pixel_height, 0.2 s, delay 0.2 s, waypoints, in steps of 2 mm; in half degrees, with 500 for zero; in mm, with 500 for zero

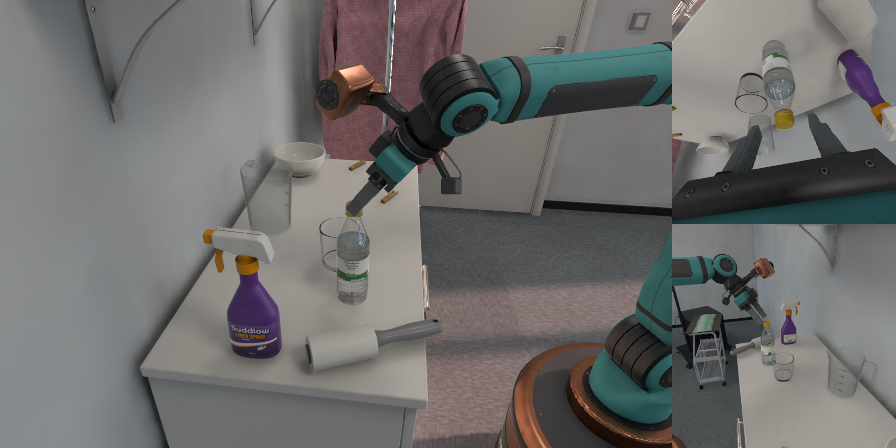R 48 337 662, -51 82 27, -47 0 -89, 65. Camera 1413, 0 51 86, 100 0 0

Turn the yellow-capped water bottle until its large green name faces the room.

R353208525499499501500
